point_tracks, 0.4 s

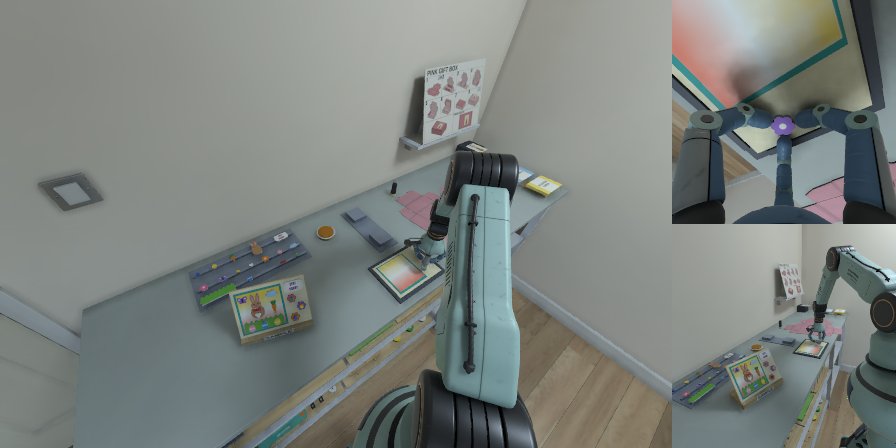R 340 148 954, 0 74 68, 45 -60 65, 29, tips 0 -23 132, 19 11 133, -19 11 133. Base. Camera 769, 0 -73 -68
0: (432.3, 240.0, 0.872)
1: (422.6, 266.3, 0.938)
2: (425.4, 257.3, 0.970)
3: (0.000, -0.023, 0.132)
4: (0.019, 0.011, 0.133)
5: (-0.019, 0.011, 0.133)
base: (0.000, 0.000, 0.000)

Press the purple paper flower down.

0: (433.1, 238.4, 0.867)
1: (423.3, 264.9, 0.932)
2: (426.1, 255.9, 0.964)
4: (0.020, 0.011, 0.133)
5: (-0.019, 0.011, 0.132)
